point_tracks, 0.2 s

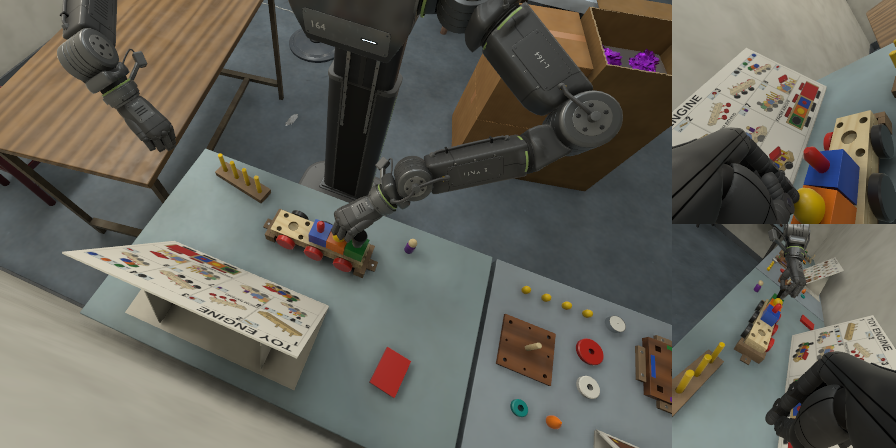R -359 -169 732, -6 46 89, 79 56 -24, 0, tips 9 39 101, 18 39 105, 6 37 57, -8 34 51, -18 33 46. L 12 14 753, -25 51 83, 89 -22 40, 0, tips 18 -37 68, 15 -39 104, 5 -37 62, -8 -34 56, -18 -32 50. Base. Camera 801, 6 -46 -89
0: (144.3, 101.8, 0.625)
1: (165.8, 142.4, 0.734)
2: (172.0, 147.1, 0.730)
3: (0.009, 0.039, 0.101)
4: (0.018, 0.039, 0.105)
5: (0.006, 0.037, 0.057)
6: (-0.008, 0.034, 0.051)
7: (-0.018, 0.033, 0.046)
10: (356.3, 198.6, 0.654)
11: (344.2, 228.1, 0.757)
12: (336.2, 230.2, 0.749)
13: (0.018, -0.037, 0.068)
14: (0.015, -0.039, 0.104)
15: (0.005, -0.037, 0.062)
16: (-0.008, -0.034, 0.056)
17: (-0.018, -0.032, 0.050)
base: (0.000, 0.000, 0.000)

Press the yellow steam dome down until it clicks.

0: (144.4, 101.6, 0.626)
1: (165.9, 142.3, 0.734)
2: (172.1, 147.0, 0.730)
3: (0.010, 0.039, 0.101)
4: (0.018, 0.040, 0.104)
7: (-0.018, 0.034, 0.046)
10: (355.6, 200.6, 0.662)
11: (343.6, 229.6, 0.765)
12: (335.8, 231.6, 0.757)
13: (0.018, -0.037, 0.067)
14: (0.014, -0.040, 0.105)
15: (0.005, -0.036, 0.062)
16: (-0.009, -0.034, 0.056)
